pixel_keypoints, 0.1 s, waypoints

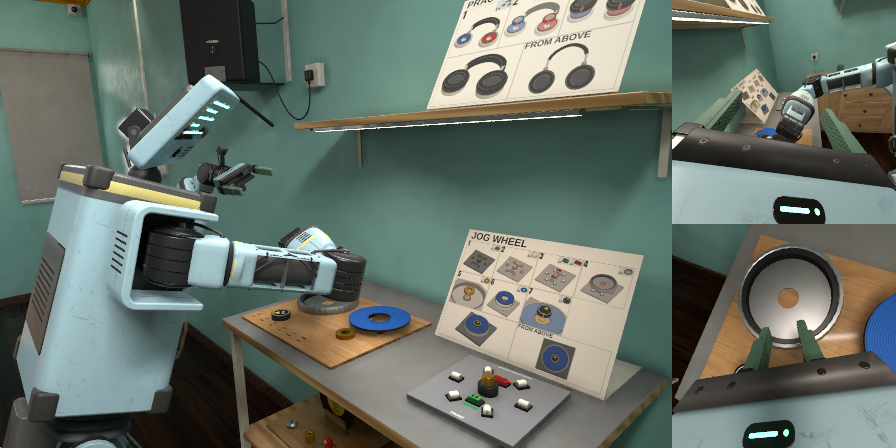R -64 195 1399, 22 67 71, 95 0 -31, 36. L -229 -120 1310, 76 15 -64, -61 51 -60, 110. Base. Camera 538, -5 -98 -19

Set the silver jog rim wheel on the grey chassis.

R463558518465593517482594519 L393430500402451500435420500 B500500500
